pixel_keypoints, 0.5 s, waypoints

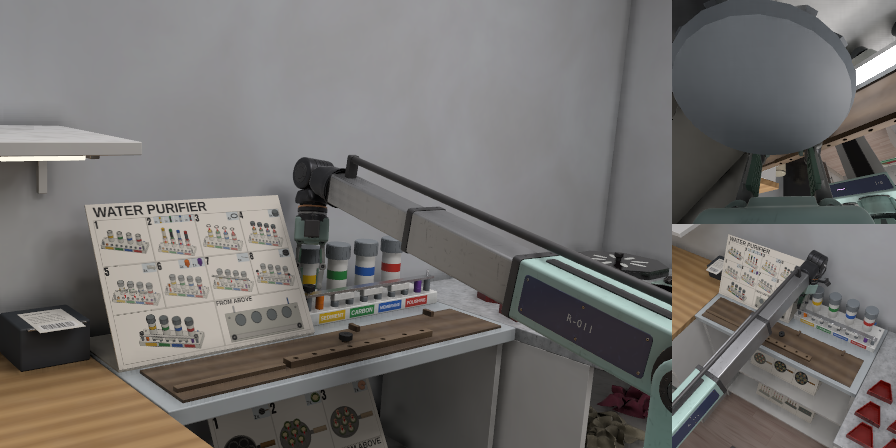R -57 122 1641, -4 99 -10, 100 5 4, 27. Base. Camera 495, 6 -98 -17

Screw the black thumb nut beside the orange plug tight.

R488502494471584504478586494 B500500500
